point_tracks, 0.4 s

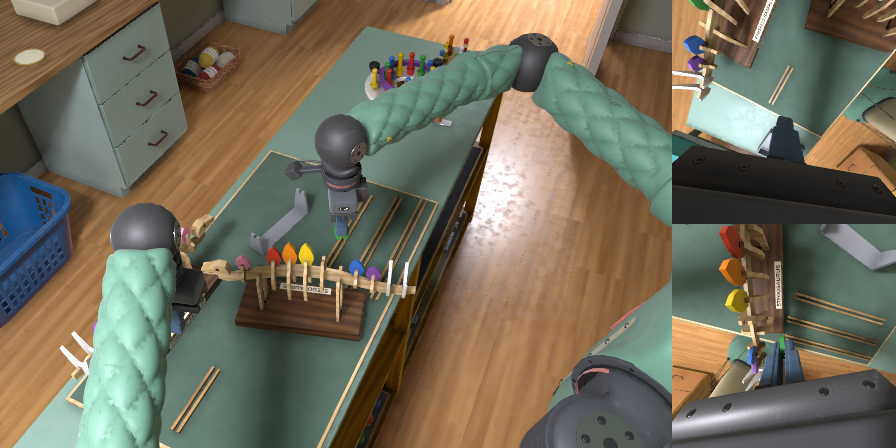R 10 5 1137, 1 68 74, -7 -73 68, 5. L -249 157 937, 0 68 73, 99 11 -10, 0. Camera 1069, 0 -68 -73
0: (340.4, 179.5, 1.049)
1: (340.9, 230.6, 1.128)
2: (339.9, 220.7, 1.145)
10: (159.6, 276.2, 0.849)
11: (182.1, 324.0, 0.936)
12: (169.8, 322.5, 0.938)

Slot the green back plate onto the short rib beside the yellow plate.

0: (322.7, 189.3, 1.004)
1: (323.2, 241.0, 1.085)
2: (324.7, 232.7, 1.099)
10: (159.6, 276.4, 0.849)
11: (182.0, 324.1, 0.936)
12: (169.7, 322.6, 0.938)
